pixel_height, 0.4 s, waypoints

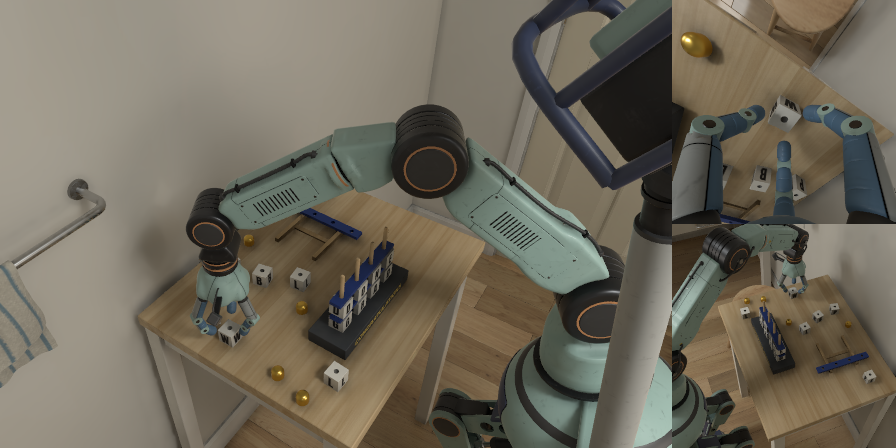R -175 828 666, 0 100 0, -87 0 50, 50, tips 0 -33 147, 28 17 147, -28 17 147. Base. Camera 880, 2 66 75, 100 -3 0

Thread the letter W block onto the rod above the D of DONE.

R229326035500502500491t500504500i496498500m504498500 B500500500
